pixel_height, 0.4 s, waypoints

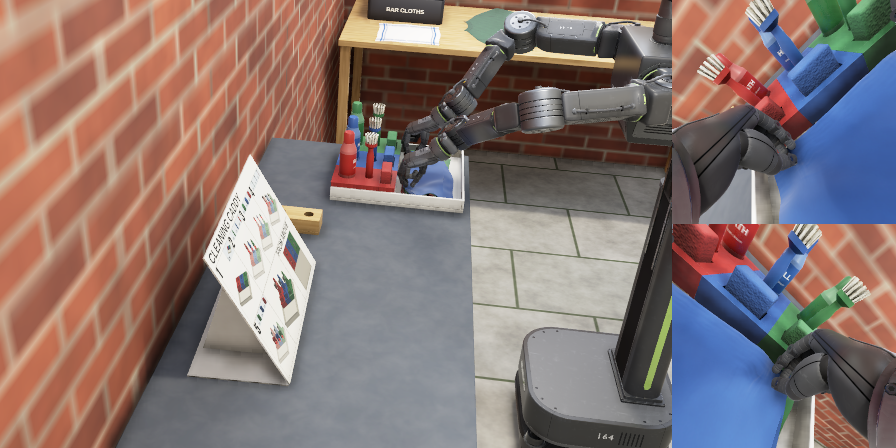R 262 954 2081, -13 99 2, -98 -13 13, 3, tips 12 32 104, 20 47 105, 5 47 105, -8 34 55, -18 33 50. L 239 954 1889, -14 99 1, 98 14 -13, 4, tips 13 -31 105, 20 -48 105, 5 -47 105, -8 -34 56, -18 -33 51. Base. Camera 996, 2 50 87, 100 -4 0

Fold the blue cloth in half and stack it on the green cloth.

R411152039500500500501t500499500i500501500m500501500r500500500l500500501 L413182041500500500501t500500500i500500500m499499500r500501500l500501500
